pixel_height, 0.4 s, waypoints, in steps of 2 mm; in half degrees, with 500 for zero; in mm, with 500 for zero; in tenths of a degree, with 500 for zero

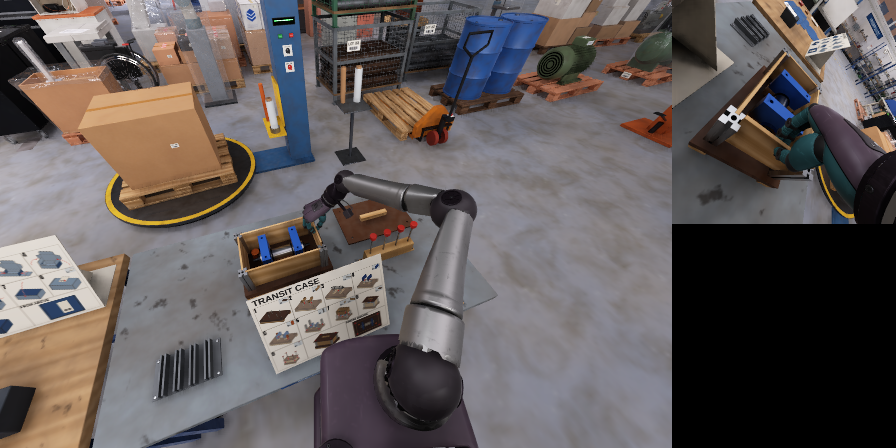R -83 715 561, -7 99 8, -93 -4 -37, 1, tips 16 36 124, 24 53 125, 7 52 125, -10 43 55, -22 42 51. Base. Camera 1700, 0 77 63, 100 0 0

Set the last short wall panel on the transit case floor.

R314231480500500500499t502516494i497492497m498492496r500499500l501500500
